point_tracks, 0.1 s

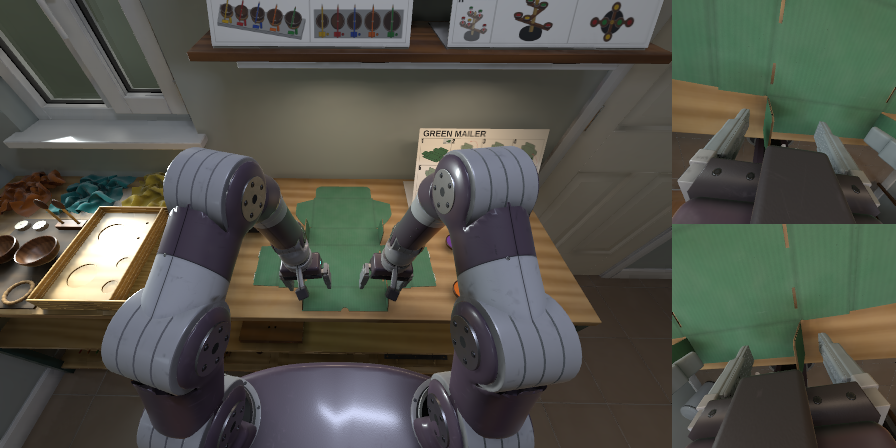R 123 165 754, -13 60 79, 99 9 9, 94. L -72 164 755, 13 61 78, 99 -8 -10, 94. Base. Head 0 50. Camera 748, 0 -64 -77
0: (392.5, 261.5, 0.660)
1: (359.3, 281.5, 0.749)
2: (399.8, 284.4, 0.759)
10: (298.7, 260.9, 0.661)
11: (329.5, 281.4, 0.749)
12: (288.9, 283.9, 0.761)
base: (0.000, 0.000, 0.000)
head: (0.001, 0.871)

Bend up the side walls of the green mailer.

0: (402.3, 248.2, 0.687)
1: (371.0, 269.8, 0.779)
2: (410.4, 271.6, 0.785)
10: (288.3, 247.5, 0.688)
11: (317.1, 269.4, 0.779)
12: (277.7, 270.9, 0.787)
